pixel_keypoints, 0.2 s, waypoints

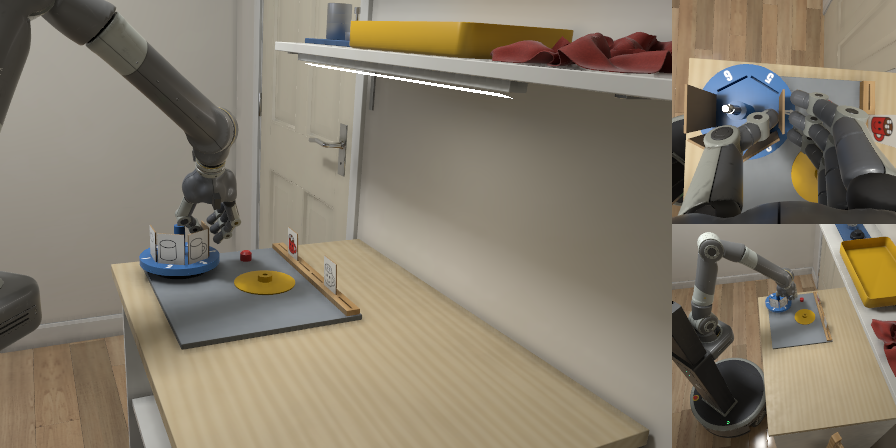R -291 7 1387, -18 69 70, 91 -15 39, 13, tips 0 -19 176, 30 17 178, 0 17 178, -30 16 178. Base. Camera 541, 5 -95 -29

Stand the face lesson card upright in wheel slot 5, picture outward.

R378426493367487493384483495t500500500i500500500m500501500r500502500 B500500500
